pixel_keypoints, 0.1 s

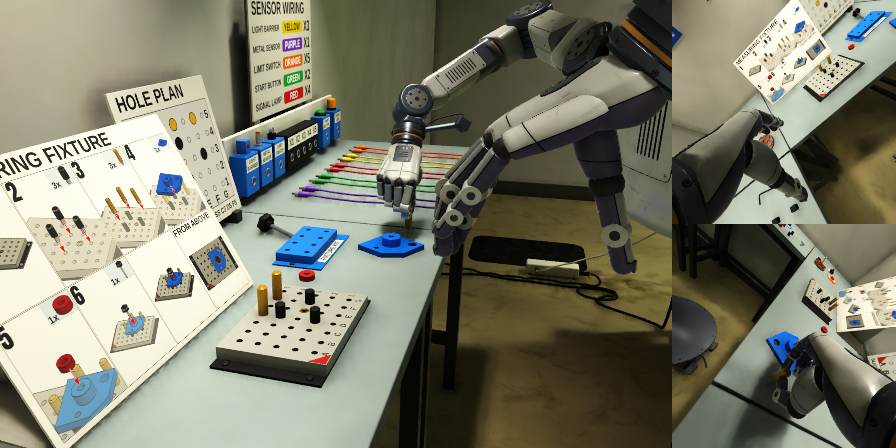R 135 -12 1179, 1 94 33, -29 32 -90, 2, tips 18 33 106, 19 58 108, 6 43 70, -10 40 62, -21 39 57. L 144 15 447, 0 94 33, 91 14 -40, 96, tips 15 12 123, 21 -106 124, 4 -106 125, -13 -107 122, -28 -104 102. Base. Camera 415, -1 -94 -33

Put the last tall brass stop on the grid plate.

R571386496570477494569480498t500504498i501496498m500500497r500500497l500500498 L715277500
